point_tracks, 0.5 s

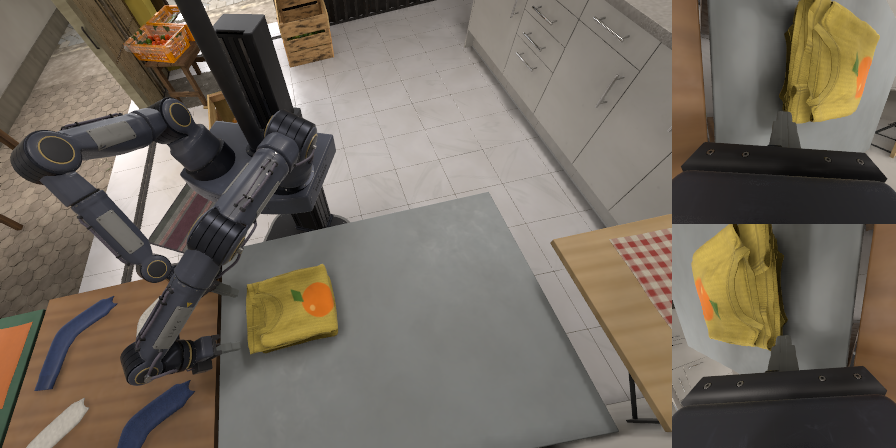R -297 199 918, 69 41 60, -72 49 49, 0. L -267 323 835, 63 15 77, 72 -49 -49, 0. Base. Camera 911, -14 -51 -85
0: (192.6, 279.2, 0.846)
1: (234.3, 290.3, 0.913)
2: (230.4, 293.0, 0.923)
10: (189.2, 353.0, 0.743)
11: (235.8, 344.4, 0.830)
12: (231.5, 346.7, 0.840)
base: (0.000, 0.000, 0.000)

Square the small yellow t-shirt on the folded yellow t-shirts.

0: (199.5, 284.3, 0.880)
1: (239.5, 294.4, 0.945)
2: (235.7, 297.0, 0.956)
10: (196.9, 355.8, 0.777)
11: (241.4, 347.0, 0.863)
12: (237.3, 349.3, 0.873)
